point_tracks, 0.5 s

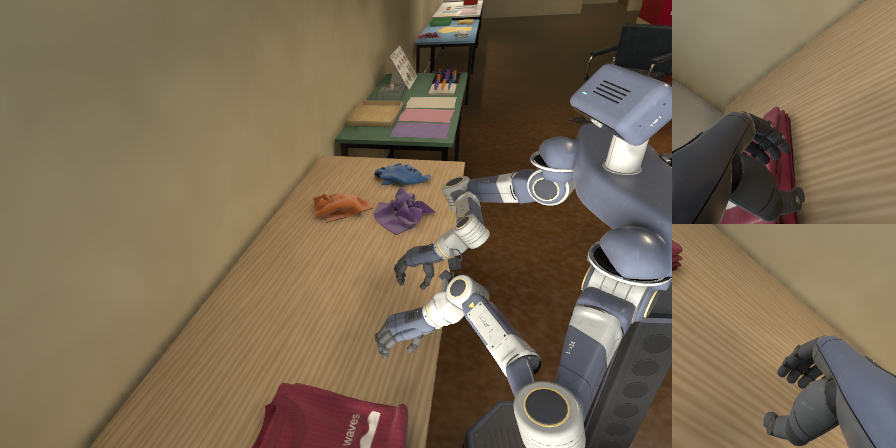R 221 170 1224, -8 81 58, -96 -23 19, 44, tips 15 17 124, 21 76 125, 4 77 125, -12 77 122, -28 78 109. L 151 298 1033, -9 83 55, 99 14 -5, 44, tips 15 -18 124, 21 -76 125, 4 -77 125, -13 -77 121, -28 -79 109. Base. Camera 1801, -9 -84 -54
0: (419.6, 249.5, 1.154)
1: (422.6, 284.7, 1.218)
2: (400.5, 279.1, 1.230)
3: (0.015, 0.017, 0.124)
4: (0.021, 0.076, 0.125)
5: (0.004, 0.077, 0.125)
6: (-0.012, 0.077, 0.122)
7: (-0.028, 0.078, 0.109)
10: (405.9, 310.0, 0.967)
11: (410.2, 347.3, 1.031)
12: (384.1, 343.4, 1.035)
13: (0.015, -0.018, 0.124)
14: (0.021, -0.076, 0.125)
15: (0.004, -0.077, 0.125)
16: (-0.013, -0.077, 0.121)
17: (-0.028, -0.079, 0.109)
base: (0.000, 0.000, 0.000)

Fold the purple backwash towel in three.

0: (419.6, 249.4, 1.155)
1: (422.6, 284.6, 1.218)
2: (400.5, 278.9, 1.230)
4: (0.021, 0.077, 0.125)
6: (-0.013, 0.077, 0.121)
7: (-0.028, 0.079, 0.109)
10: (405.9, 309.7, 0.967)
11: (410.3, 347.1, 1.032)
12: (384.0, 343.1, 1.035)
13: (0.015, -0.017, 0.124)
15: (0.004, -0.077, 0.126)
base: (-0.004, -0.158, 0.009)
